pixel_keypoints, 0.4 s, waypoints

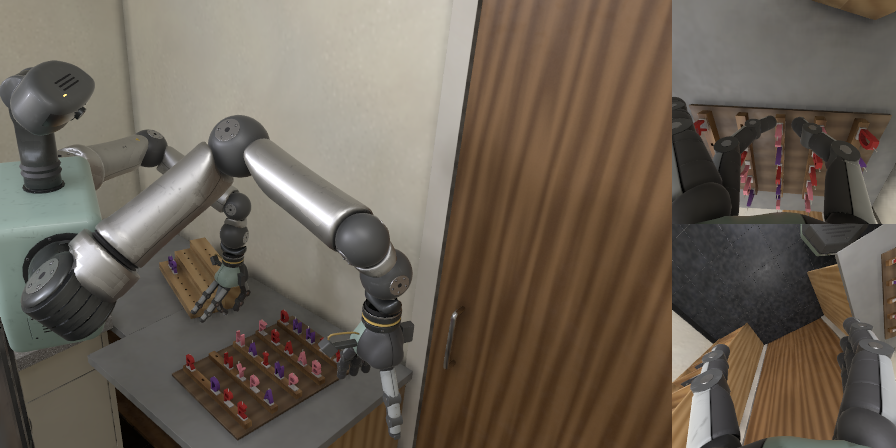R 60 279 1021, -5 89 45, -40 -44 81, 126, tips 0 -75 145, 23 74 147, 0 74 147, -23 74 147. L -298 237 1778, -11 90 42, 76 -20 62, 17, tips 0 18 145, 23 -103 129, 0 -16 146, -23 -103 129. Base. Camera 2006, 5 -89 -45

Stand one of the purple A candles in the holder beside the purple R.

R542666499557802499517714499 L419605454423658458410666453t500501500i500500500m500500500r500500500 B500500500
